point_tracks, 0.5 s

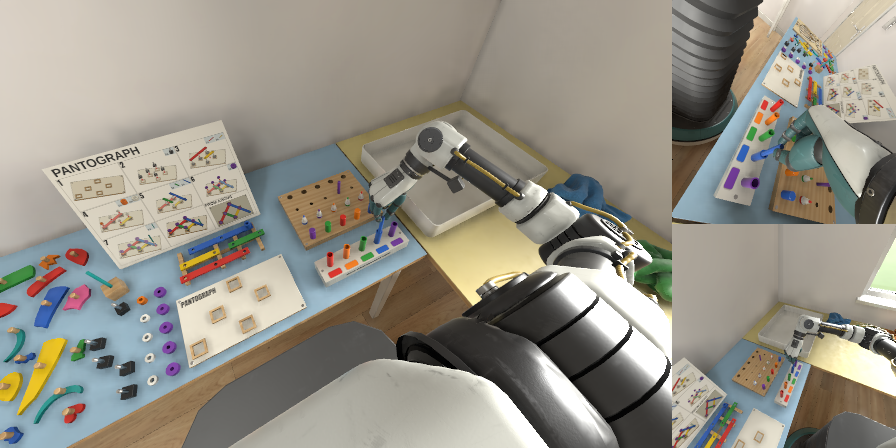R 121 -19 675, -1 57 82, -92 31 -23, 0, tips 16 37 125, 16 58 126, 7 44 66, -10 42 59, -22 41 54. Base. Head -29 54. Camera 702, 1 -57 -82
0: (390.7, 183.3, 0.577)
1: (385.6, 214.6, 0.678)
2: (378.7, 216.9, 0.673)
3: (0.016, 0.037, 0.125)
4: (0.016, 0.058, 0.126)
5: (0.007, 0.044, 0.066)
6: (-0.010, 0.042, 0.059)
7: (-0.022, 0.041, 0.054)
base: (0.000, 0.000, 0.000)
head: (-0.503, 0.934)

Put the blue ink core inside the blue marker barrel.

0: (388.1, 196.3, 0.616)
1: (382.8, 224.1, 0.717)
2: (376.3, 226.4, 0.712)
3: (0.016, 0.042, 0.124)
4: (0.016, 0.053, 0.125)
5: (0.007, 0.044, 0.067)
6: (-0.011, 0.042, 0.058)
7: (-0.021, 0.040, 0.054)
head: (-0.503, 0.932)
